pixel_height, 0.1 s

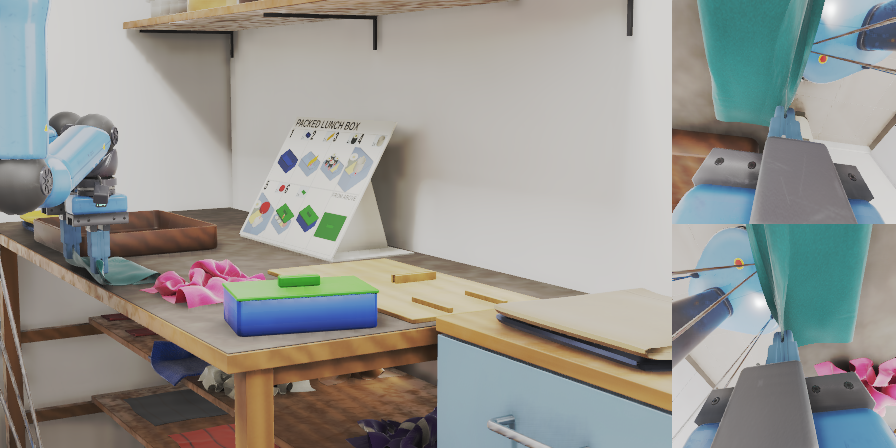R -408 311 1850, 0 100 0, 88 0 47, 2. L -496 311 2017, 0 100 0, -88 0 -47, 2. Base. Camera 344, 0 13 99, 100 1 0

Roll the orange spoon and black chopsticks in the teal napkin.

R093268029500500500498 L065253028500500500498 B500500500
